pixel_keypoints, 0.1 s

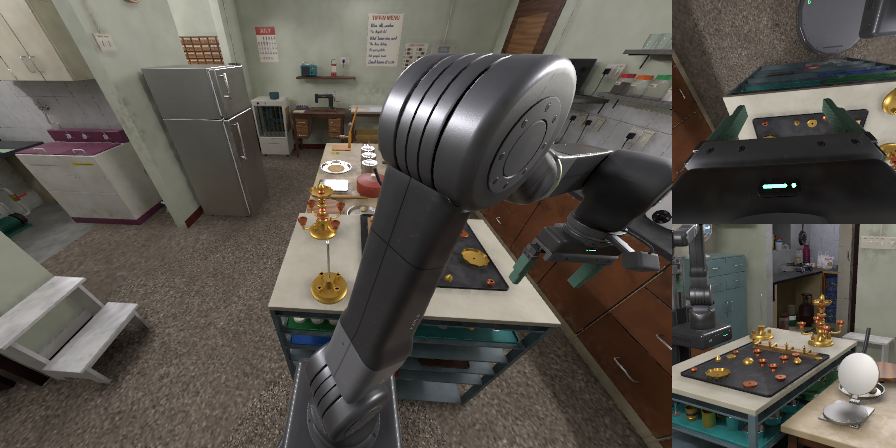R 437 114 467, 0 79 61, -100 -5 6, 110. Base. Camera 679, 0 -79 -61

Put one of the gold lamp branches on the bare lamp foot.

R718513567710572572661575545 B500500500
